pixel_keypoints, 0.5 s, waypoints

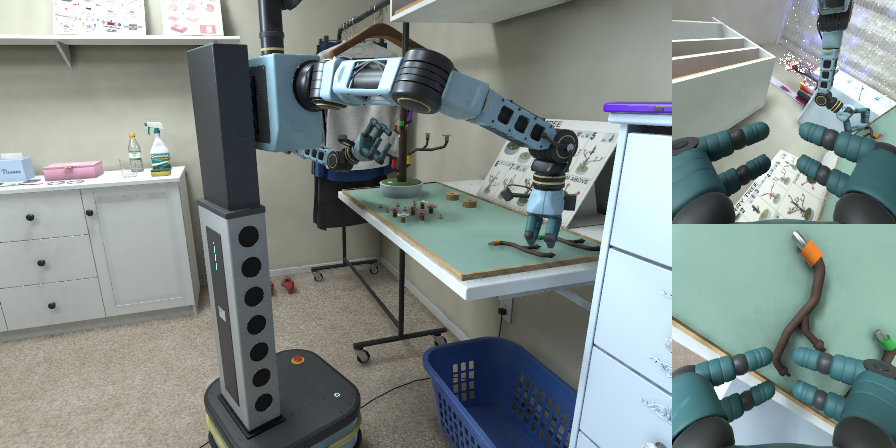R 441 53 905, 4 95 30, 54 -28 79, 16, tips 19 -17 107, 19 15 107, -19 15 106, -19 -16 107. L 148 -254 1198, 60 -23 -76, -11 93 -36, 24, tips 19 20 109, 19 -20 109, -19 -20 109, -19 20 109. Base. Camera 1168, -3 -96 -29

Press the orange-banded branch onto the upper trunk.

R707473509699558506703548511t500499502i500503502m500503502r500498502 L524389500i500500500m500500500r500500500 B500500500
